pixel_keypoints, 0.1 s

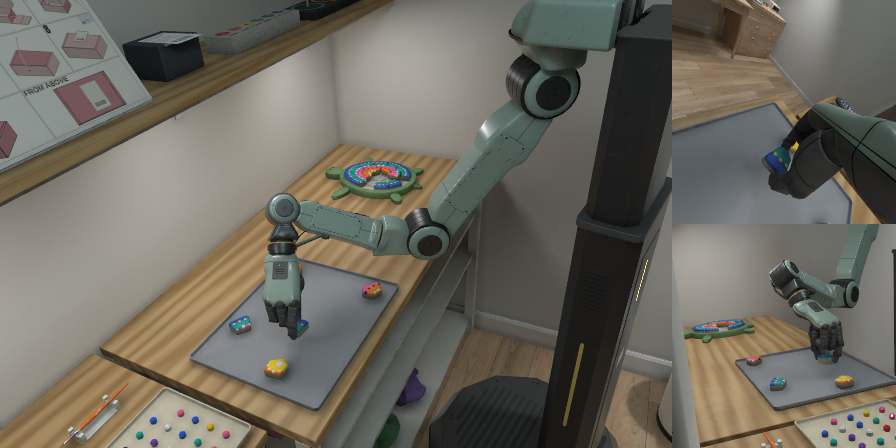R -93 228 1204, 8 85 52, -8 52 -85, 24, tips 19 25 148, 20 85 150, 8 52 79, -14 50 71. Base. Camera 893, -9 -84 -53

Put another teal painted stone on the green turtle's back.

R458563522467620514464633525t501516497i502484497m500501497r500501497 B500500500
